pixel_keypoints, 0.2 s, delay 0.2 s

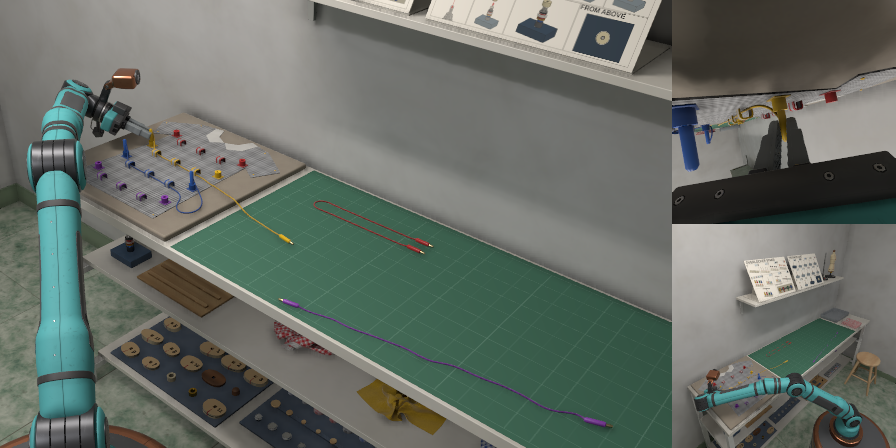R -544 -263 2259, 89 43 18, 8 -52 85, 9. Base. Camera 1054, 4 -85 -53

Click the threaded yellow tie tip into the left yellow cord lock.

R273334499310367497314357502 B500500500
